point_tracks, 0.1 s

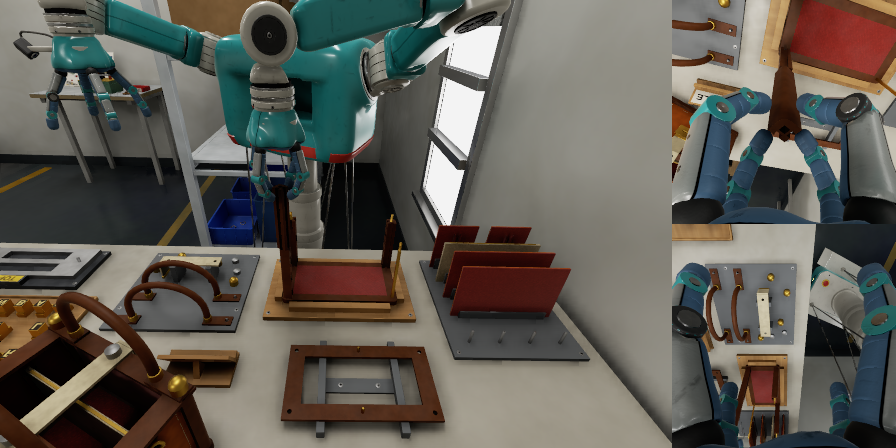R -424 -196 568, -2 85 52, 71 -36 61, 126, tips 0 -73 123, 72 0 123, 0 72 123, -72 0 123. L -91 -57 506, -3 85 53, 49 -45 75, 32, tips 0 22 123, 22 0 124, 0 -23 123, -22 0 123. Base. Camera 1306, 3 -85 -53
0: (75.0, 39.1, 0.506)
1: (51.5, 121.9, 0.524)
2: (145.3, 110.1, 0.613)
3: (0.000, -0.073, 0.123)
4: (0.072, 0.000, 0.123)
5: (0.000, 0.072, 0.123)
6: (-0.072, 0.000, 0.123)
10: (273.2, 111.0, 0.442)
11: (288.5, 182.3, 0.525)
12: (268.4, 193.9, 0.486)
13: (0.000, 0.022, 0.123)
14: (0.022, 0.000, 0.124)
15: (0.000, -0.023, 0.123)
16: (-0.022, 0.000, 0.123)
base: (0.000, 0.000, 0.000)

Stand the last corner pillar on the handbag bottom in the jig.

0: (75.0, 39.2, 0.506)
1: (51.6, 122.0, 0.524)
2: (145.4, 110.2, 0.613)
10: (273.4, 114.0, 0.445)
11: (287.0, 185.5, 0.524)
12: (270.6, 195.1, 0.493)
13: (0.000, 0.018, 0.124)
14: (0.017, 0.000, 0.124)
15: (0.000, -0.018, 0.123)
16: (-0.019, 0.000, 0.124)
